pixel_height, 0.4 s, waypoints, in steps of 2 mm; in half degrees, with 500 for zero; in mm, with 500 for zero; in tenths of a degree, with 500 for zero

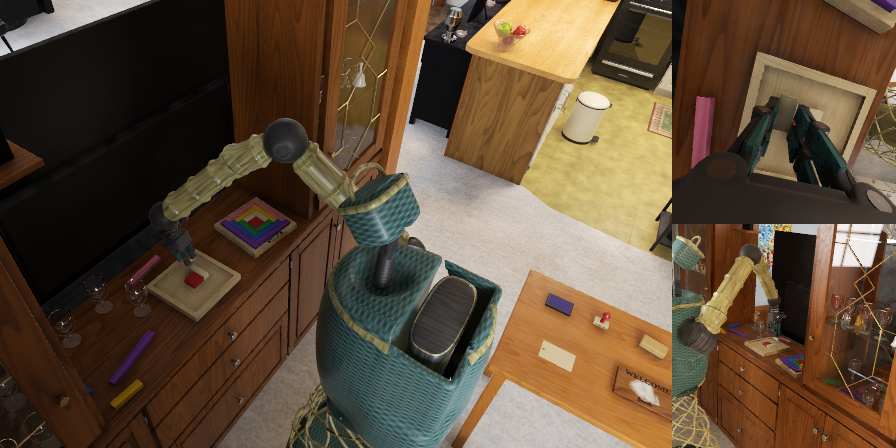R -408 1306 1139, 12 98 18, 85 -1 -52, 22. Base. Camera 2307, 6 70 71, 100 -8 0

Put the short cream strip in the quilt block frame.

R181266489501500501494 B500500500
